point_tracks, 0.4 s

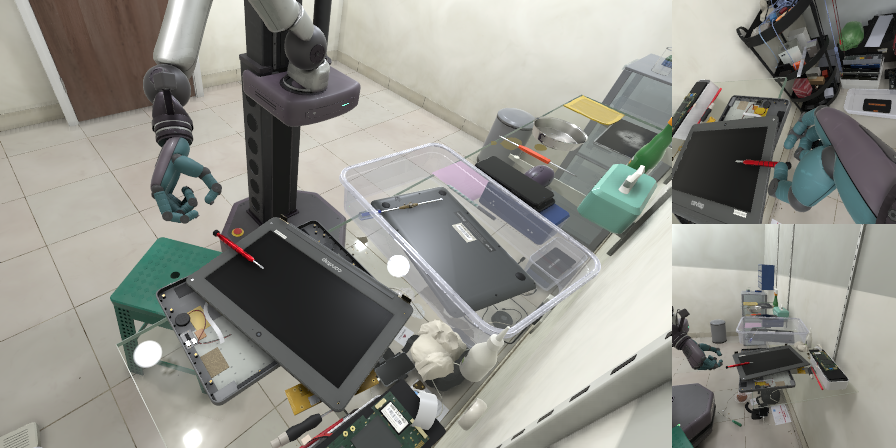R -215 -20 608, 71 69 10, -63 69 -36, 9, tips 18 29 106, 18 64 108, 6 43 74, -10 40 66, -21 39 59. Camera 503, 12 -71 -70
0: (150.9, 160.0, 0.596)
1: (212.5, 205.4, 0.614)
2: (199.3, 217.3, 0.603)
3: (0.018, 0.029, 0.106)
4: (0.018, 0.064, 0.108)
5: (0.006, 0.043, 0.074)
6: (-0.010, 0.040, 0.066)
7: (-0.021, 0.039, 0.059)

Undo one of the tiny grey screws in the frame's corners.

0: (156.7, 176.8, 0.645)
1: (211.5, 209.0, 0.623)
2: (199.3, 222.1, 0.616)
6: (-0.010, 0.041, 0.066)
7: (-0.021, 0.039, 0.058)
